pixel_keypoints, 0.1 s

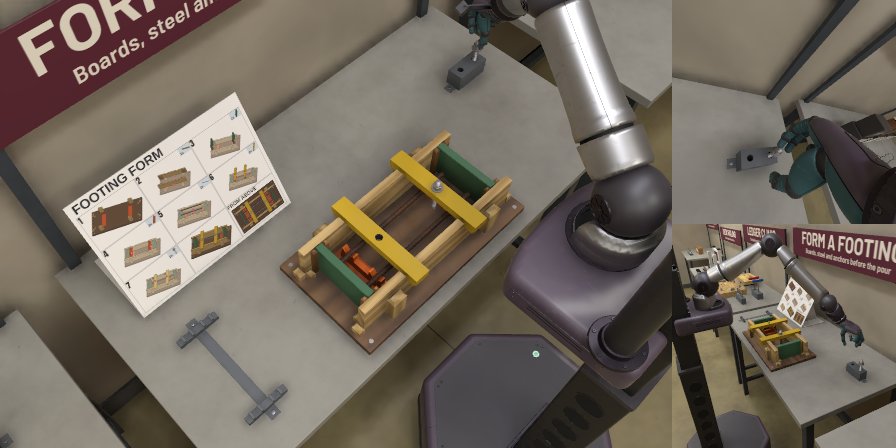R 342 -451 1628, 1 52 85, -13 -84 52, 37, tips 15 20 124, 24 73 125, 6 73 126, -10 40 66, -22 39 60. Base. Camera 2154, -1 -52 -85

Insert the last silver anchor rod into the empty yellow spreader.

R651151530647222528638195529t500499501i500500501m500500500r500500500l500500500 B500500500
